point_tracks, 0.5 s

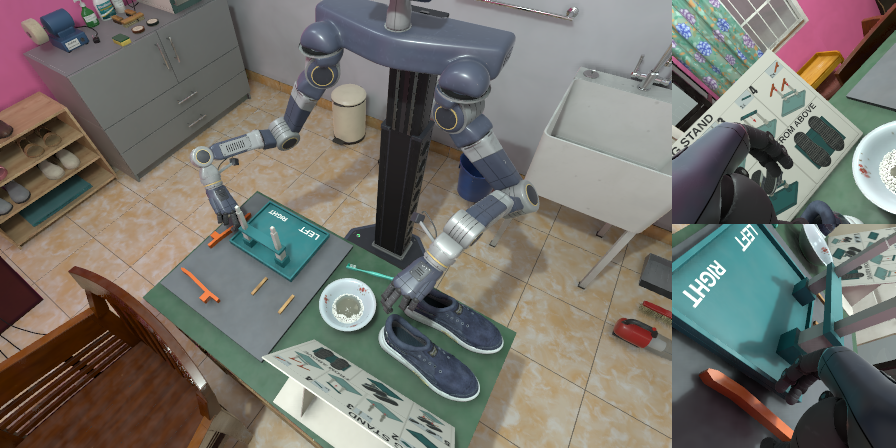R -364 -5 1263, -13 73 67, 71 54 -45, 43, tips 15 19 124, 23 79 125, 6 74 125, -10 40 66, -21 39 60. L 150 186 898, -16 71 69, 79 -33 52, 48, tips 15 -15 124, 24 -78 125, 6 -78 125, -10 -40 66, -21 -39 60. Base. Camera 1039, -5 -60 -80
0: (226.9, 194.1, 1.182)
1: (224.0, 216.6, 1.277)
2: (234.5, 226.5, 1.248)
3: (0.015, 0.019, 0.124)
4: (0.023, 0.079, 0.125)
5: (0.006, 0.074, 0.125)
6: (-0.010, 0.040, 0.066)
7: (-0.021, 0.039, 0.060)
10: (411.3, 268.6, 0.816)
11: (406.1, 293.2, 0.916)
12: (386.6, 305.5, 0.880)
13: (0.015, -0.015, 0.124)
14: (0.024, -0.078, 0.125)
15: (0.006, -0.078, 0.125)
16: (-0.010, -0.040, 0.066)
17: (-0.021, -0.039, 0.060)
base: (0.000, 0.000, 0.000)

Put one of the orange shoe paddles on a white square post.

0: (226.9, 194.2, 1.182)
1: (224.8, 217.4, 1.275)
2: (233.6, 225.7, 1.251)
3: (0.015, 0.029, 0.124)
4: (0.024, 0.085, 0.126)
5: (0.006, 0.064, 0.124)
6: (-0.010, 0.040, 0.065)
7: (-0.022, 0.040, 0.059)
10: (411.2, 268.7, 0.816)
11: (406.0, 293.3, 0.916)
12: (386.5, 305.5, 0.880)
13: (0.015, -0.016, 0.124)
14: (0.024, -0.079, 0.125)
17: (-0.021, -0.039, 0.059)
